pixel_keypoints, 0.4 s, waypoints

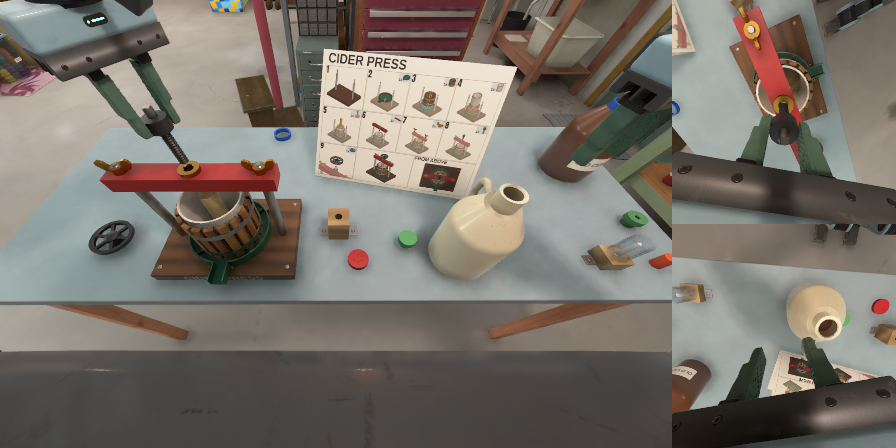R 347 -97 305, 0 56 83, -95 25 -17, 46. L -239 -137 309, 0 56 83, -57 68 -46, 31. Base. Head 0 56. Camera 1250, 0 -56 -83

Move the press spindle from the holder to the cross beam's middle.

R876221499784380501742396498 L239168517314353535328343489 B500500500 E499500
